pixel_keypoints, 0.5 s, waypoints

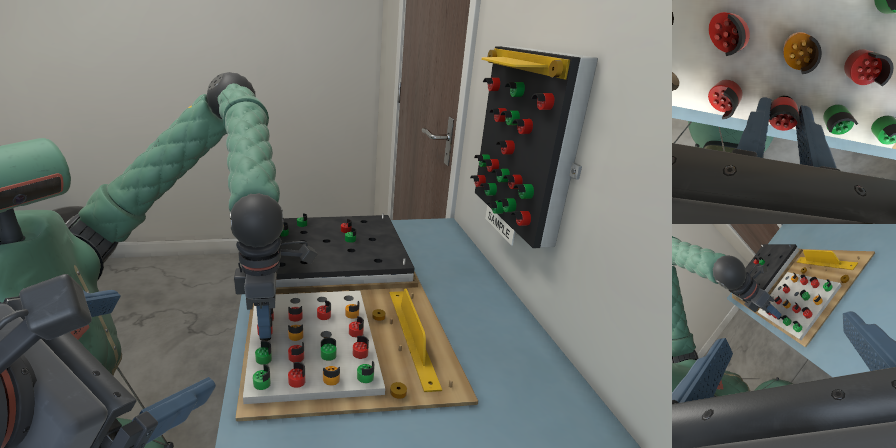R -157 102 381, 34 2 94, 78 55 -29, 110. L -128 184 829, 0 91 41, 10 41 -91, 26. Base. Camera 561, 1 -91 -41

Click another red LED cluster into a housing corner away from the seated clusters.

R164752500 L437485525441581530442567516 B500500500
